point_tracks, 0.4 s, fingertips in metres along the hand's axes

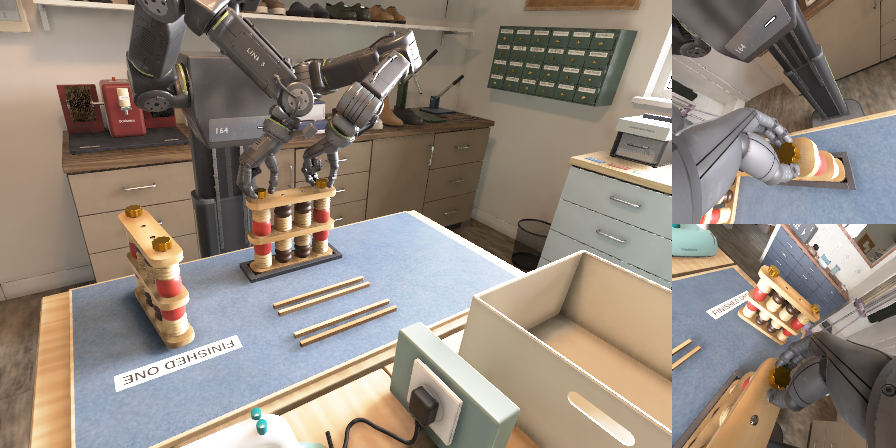R -159 -70 826, 1 88 48, -86 25 -45, 27, tips 13 18 104, 21 57 105, 6 58 106, -9 36 47, -18 35 43. L -32 -97 898, 1 91 42, 88 19 -44, 26, tips 12 -20 104, 20 -58 105, 5 -59 106, -8 -36 47, -18 -35 42. Base. Camera 526, 5 -89 -45
0: (254.0, 134.3, 0.769)
1: (270.4, 187.8, 0.837)
2: (249.5, 192.6, 0.816)
3 thumb: (0.013, 0.018, 0.104)
4 index: (0.021, 0.057, 0.105)
5 middle: (0.006, 0.058, 0.106)
6 ring: (-0.009, 0.036, 0.047)
7 little: (-0.018, 0.035, 0.043)
10: (319.8, 128.0, 0.848)
11: (330.0, 182.1, 0.888)
12: (312.8, 179.3, 0.908)
13 thumb: (0.012, -0.020, 0.104)
14 index: (0.020, -0.058, 0.105)
15 middle: (0.005, -0.059, 0.106)
16 ring: (-0.008, -0.036, 0.047)
17 little: (-0.018, -0.035, 0.042)
base: (0.000, 0.000, 0.000)

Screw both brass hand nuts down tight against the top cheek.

0: (257.5, 134.5, 0.765)
1: (264.3, 184.1, 0.851)
2: (256.8, 195.6, 0.802)
3 thumb: (0.013, 0.015, 0.104)
4 index: (0.020, 0.065, 0.105)
5 middle: (0.005, 0.065, 0.105)
6 ring: (-0.009, 0.033, 0.054)
7 little: (-0.018, 0.033, 0.048)
10: (319.8, 128.5, 0.842)
11: (333.0, 178.2, 0.909)
12: (310.0, 182.3, 0.890)
13 thumb: (0.012, -0.015, 0.104)
14 index: (0.020, -0.064, 0.105)
15 middle: (0.005, -0.064, 0.106)
16 ring: (-0.008, -0.033, 0.053)
17 little: (-0.017, -0.033, 0.049)
